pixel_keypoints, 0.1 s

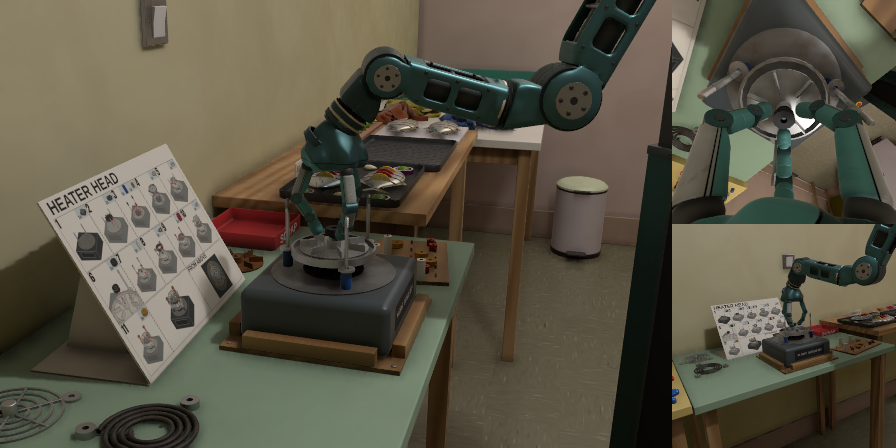R -3 3 1172, -1 95 30, 100 4 -9, 33, tips 0 -25 153, 21 12 152, -22 12 152. Base. Camera 517, 1 -95 -30

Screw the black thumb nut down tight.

R498387500482502500512504500t500505500i497498500m503498500 B500500500
